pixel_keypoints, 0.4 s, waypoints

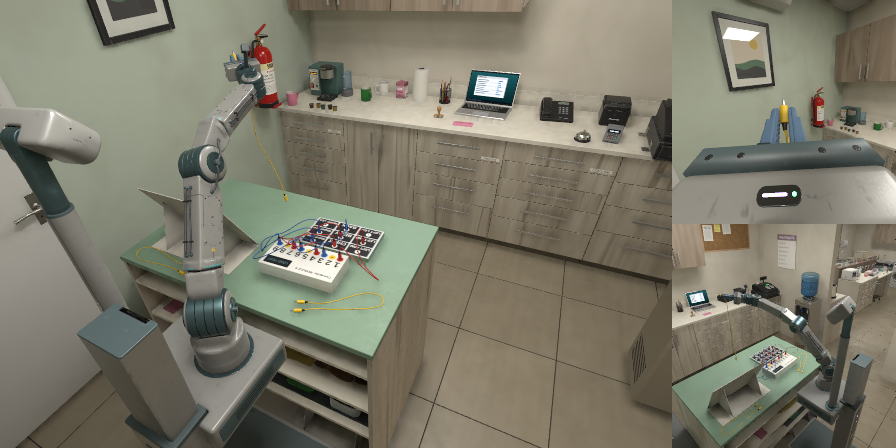R -350 -575 1370, -42 -65 64, 91 -29 30, 12. Base. Camera 996, -6 -81 -58

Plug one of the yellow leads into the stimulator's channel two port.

R408273499397254501402251499 B500500500
